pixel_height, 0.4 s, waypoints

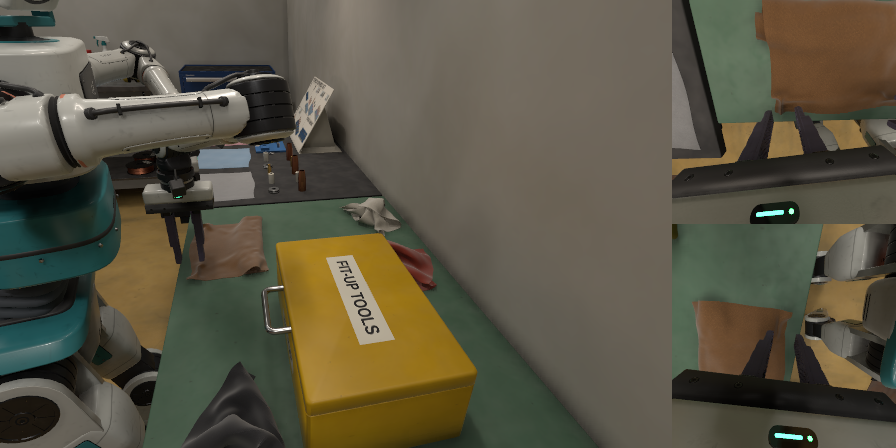R -310 469 730, 0 100 0, -97 0 -24, 36. L -358 463 921, 0 100 0, 34 0 -94, 38. Base. Camera 511, 1 46 89, 100 -3 0

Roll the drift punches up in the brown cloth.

R198245062500500500506 L202208067500469500506 B500500500
